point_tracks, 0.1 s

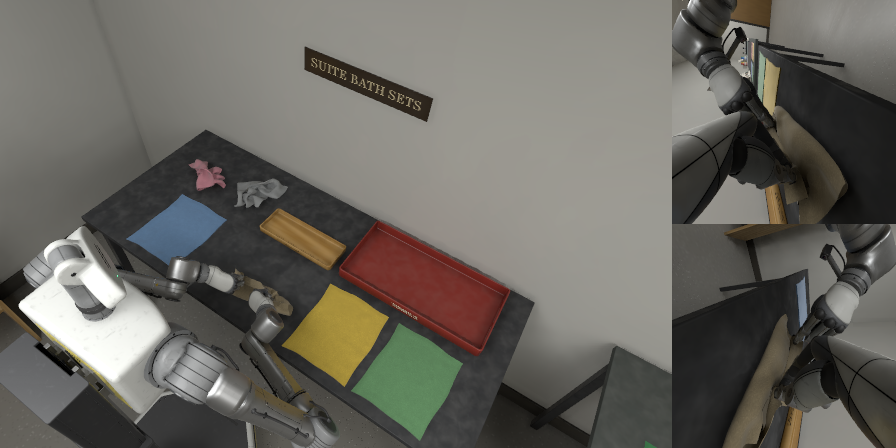R -229 267 1557, 36 -2 93, -83 -46 31, 0, tips 19 52 133, 17 69 135, 7 49 68, -11 46 60. L -350 207 1598, 37 -2 93, -83 -46 32, 0, tips 17 -43 136, 18 -57 136, 7 -48 68, -11 -47 60. Base. Camera 1433, 6 -64 -77
0: (252.1, 305.0, 1.445)
1: (272.4, 299.8, 1.554)
2: (268.0, 296.9, 1.560)
3: (0.019, 0.052, 0.133)
4: (0.017, 0.069, 0.135)
5: (0.007, 0.049, 0.068)
6: (-0.011, 0.046, 0.060)
10: (218.5, 284.9, 1.486)
11: (236.7, 278.7, 1.601)
12: (240.9, 281.4, 1.595)
13: (0.017, -0.043, 0.136)
14: (0.018, -0.057, 0.136)
15: (0.007, -0.048, 0.068)
16: (-0.011, -0.047, 0.060)
base: (0.000, 0.000, 0.000)

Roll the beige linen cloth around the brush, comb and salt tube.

0: (249.4, 309.0, 1.442)
1: (270.8, 302.4, 1.549)
2: (266.4, 299.5, 1.556)
3: (0.021, 0.075, 0.121)
4: (0.021, 0.042, 0.125)
5: (0.007, 0.048, 0.068)
10: (216.1, 288.4, 1.484)
11: (235.0, 280.6, 1.598)
12: (239.2, 283.4, 1.592)
13: (0.021, -0.071, 0.125)
14: (0.023, -0.031, 0.124)
15: (0.007, -0.048, 0.069)
